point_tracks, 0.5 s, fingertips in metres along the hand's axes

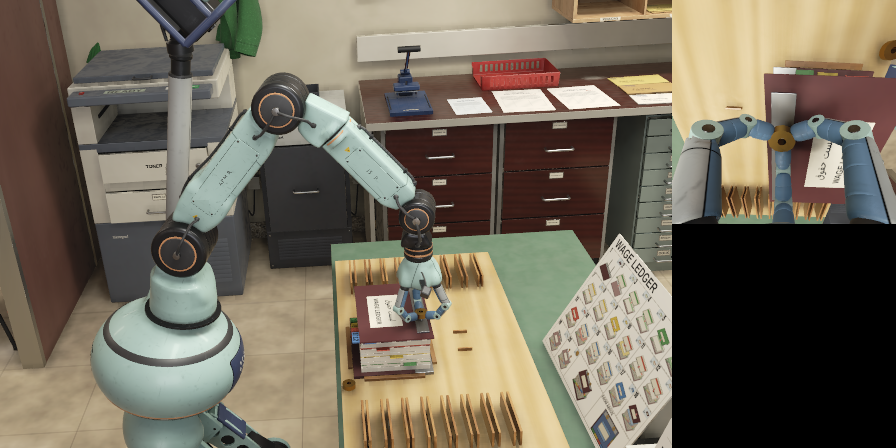R 181 200 1718, 7 90 44, -89 -14 43, 20, tips 0 -20 131, 14 8 131, -16 8 131. Base. Camera 1058, -5 -90 -44
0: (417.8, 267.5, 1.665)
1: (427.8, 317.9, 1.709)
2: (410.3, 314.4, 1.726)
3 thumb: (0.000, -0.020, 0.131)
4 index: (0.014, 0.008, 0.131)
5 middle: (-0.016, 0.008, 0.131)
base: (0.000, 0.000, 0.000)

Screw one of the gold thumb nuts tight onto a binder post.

0: (417.2, 268.5, 1.664)
1: (423.9, 318.2, 1.712)
2: (413.0, 316.0, 1.722)
3 thumb: (0.000, -0.007, 0.123)
4 index: (0.003, -0.003, 0.122)
5 middle: (-0.003, -0.003, 0.122)
